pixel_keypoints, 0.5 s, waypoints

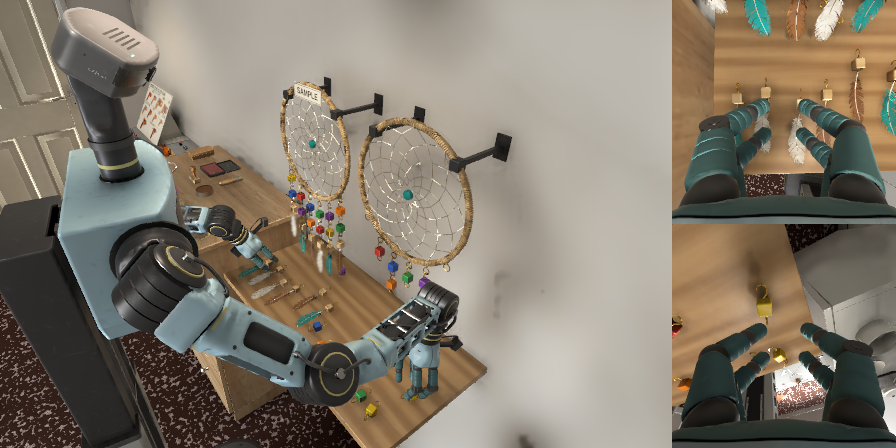R 168 359 919, -17 91 38, 25 41 -88, 34, tips 18 -25 131, 19 25 131, -19 25 131, -19 -25 131. L -212 110 1268, 44 53 72, 57 45 -68, 29, tips 19 23 131, 19 -23 131, -19 -22 131, -19 22 131. Base. Camera 874, -1 -84 -54

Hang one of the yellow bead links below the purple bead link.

R583689528566736529577767524i500500500m500500500r500500500 L407522500435559498426545503t500500501i500500500m500500500r500500500 B500500500
